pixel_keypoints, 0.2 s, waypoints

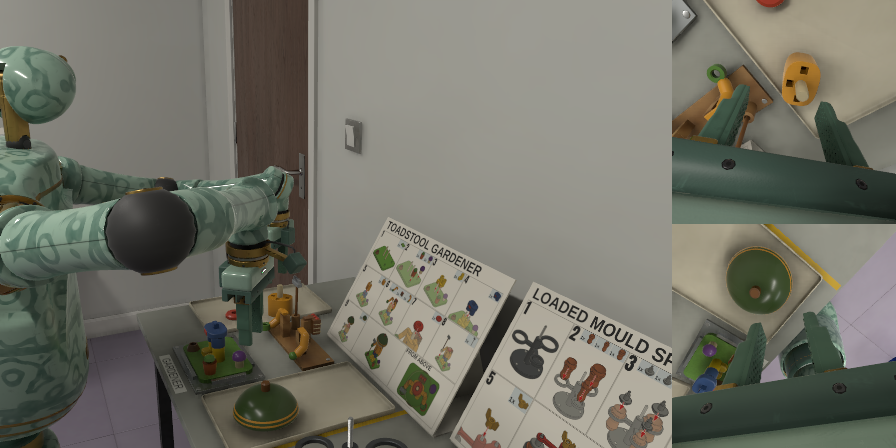R -137 173 1017, -1 96 29, -23 28 -93, 37. L -143 115 1482, -2 96 27, 38 -24 89, 63. Base. Camera 654, 1 -96 -29

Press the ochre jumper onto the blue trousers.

R412553502421647501408669500 L442503514451566516435585512 B500500500
